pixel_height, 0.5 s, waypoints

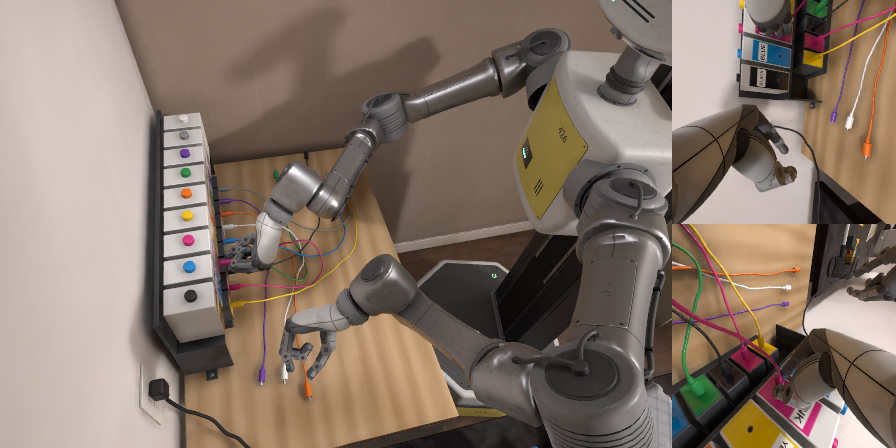R -193 810 512, -86 51 -1, 21 35 -91, 1, tips 17 38 134, 18 62 136, 7 49 67, -11 47 60. L -29 790 274, -19 75 -64, 96 0 -29, 12, tips 15 -31 134, 16 -70 136, 6 -47 80, -11 -43 71. Base. Camera 966, 4 79 61, 100 -4 0

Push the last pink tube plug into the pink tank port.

R224260156500500500499t504535484i506463480r500500500 L300367175500500500499t500500500i500500500m500500500r500500500 B500500500
